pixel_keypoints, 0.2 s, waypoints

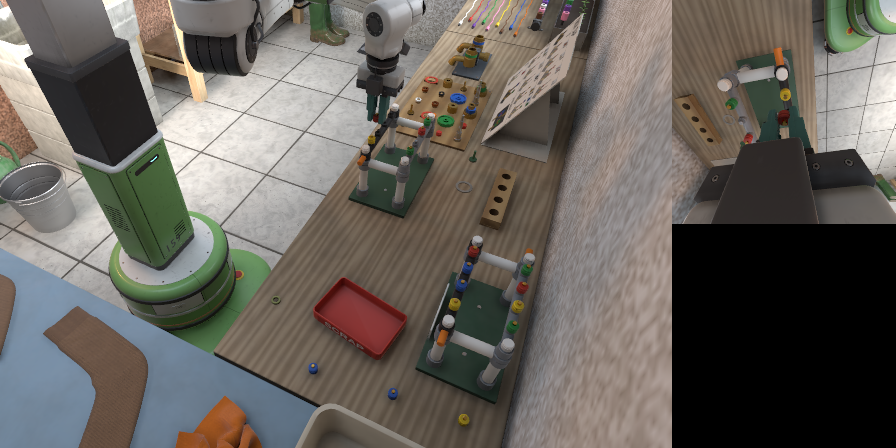R 97 -256 1058, -1 68 73, -90 -33 29, 17. Base. Camera 837, 1 -68 -74

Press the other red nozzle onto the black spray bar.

R552241525551314525544311521 B500500500
